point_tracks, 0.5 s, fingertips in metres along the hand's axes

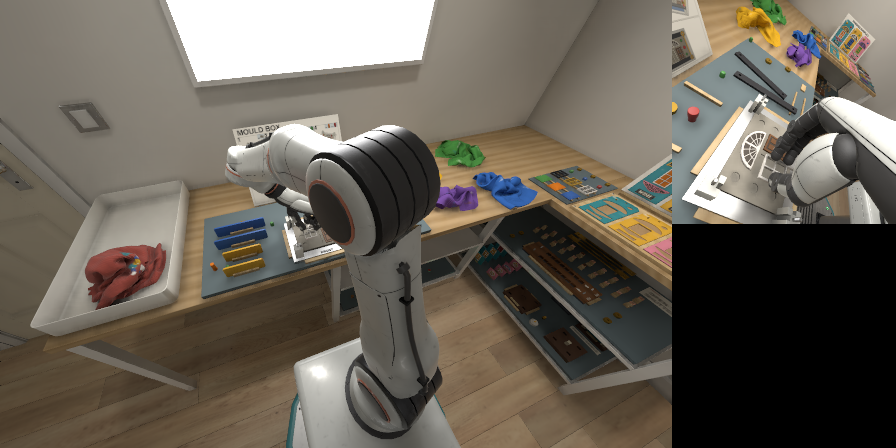R -89 1 772, -1 68 73, 96 -19 19, 19, tips 21 45 177, 34 82 178, 9 88 178, -14 61 79, -31 60 72. Base. Camera 669, 0 -68 -74
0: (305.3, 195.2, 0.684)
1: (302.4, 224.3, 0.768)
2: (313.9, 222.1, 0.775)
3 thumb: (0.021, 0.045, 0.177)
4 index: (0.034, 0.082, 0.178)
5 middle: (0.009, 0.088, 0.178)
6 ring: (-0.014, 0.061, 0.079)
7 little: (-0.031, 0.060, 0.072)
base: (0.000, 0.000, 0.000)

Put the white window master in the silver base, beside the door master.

0: (310.0, 202.4, 0.707)
1: (309.2, 229.4, 0.792)
2: (316.2, 228.0, 0.797)
3 thumb: (0.022, 0.057, 0.174)
4 index: (0.033, 0.078, 0.176)
5 middle: (0.008, 0.082, 0.176)
6 ring: (-0.015, 0.062, 0.079)
